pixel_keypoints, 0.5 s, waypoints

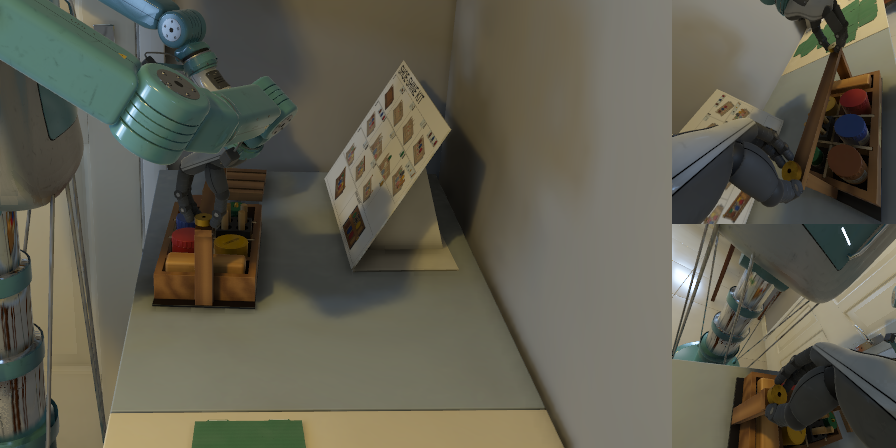R -204 -12 1549, -5 91 42, -83 -27 48, 27, tips 15 26 124, 23 68 125, 6 67 125. L -213 -143 1833, -6 90 42, -82 -28 49, 27, tips 15 -25 124, 24 -68 125, 7 -68 125. Base. Camera 800, 5 -91 -41

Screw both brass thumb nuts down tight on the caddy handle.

R369377500377487507360485493t500504500i500496500m500495500 L383287501373379495394383505t500499500i500505500m500506500 B500500500
